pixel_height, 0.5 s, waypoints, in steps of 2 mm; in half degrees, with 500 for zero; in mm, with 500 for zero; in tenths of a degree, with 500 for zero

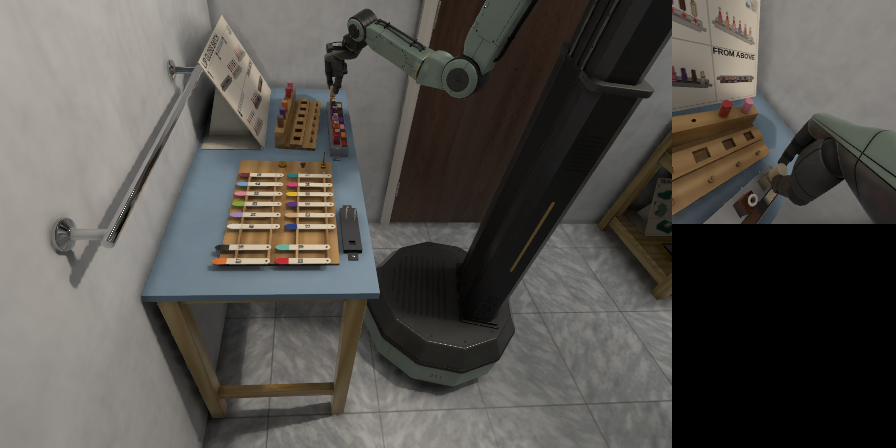R 26 555 1260, -1 100 -1, -42 0 91, 5, tips 19 40 148, 22 73 150, 8 54 76, -14 51 68. Base. Camera 1415, 4 69 72, 100 -6 0

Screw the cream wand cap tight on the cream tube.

R333086430501574499495t502512496i502488496m500500500r500500500 B500500500
